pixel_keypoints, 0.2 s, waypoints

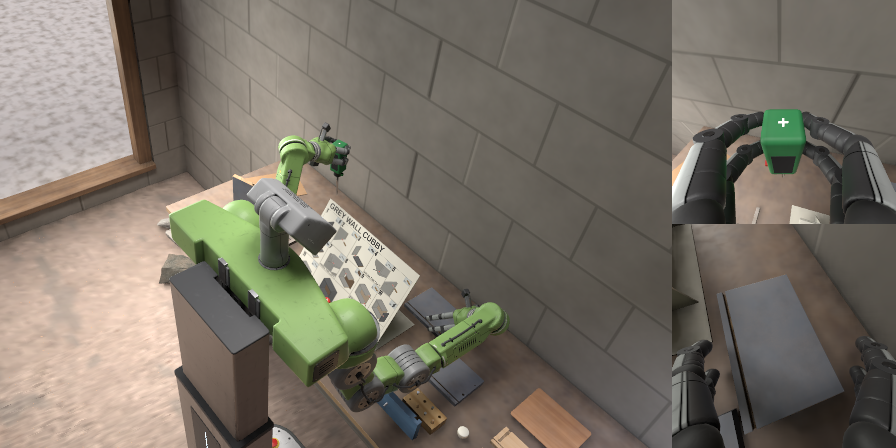R 378 304 1934, -26 14 96, 94 -17 28, 126, tips 19 -85 140, 18 85 140, -18 85 140, -18 -85 140. L 11 -239 1932, 53 -13 84, 77 47 -42, 35, tips 19 24 146, 18 -27 145, -18 -26 145, -18 25 146. Base. Camera 2340, 8 -73 -67

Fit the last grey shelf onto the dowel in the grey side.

R629622501594644497633624500t500500500i500500500m500499500r500500500 L482390500507392501498384498t501463481i498550471m498551466r498451471 B500500500
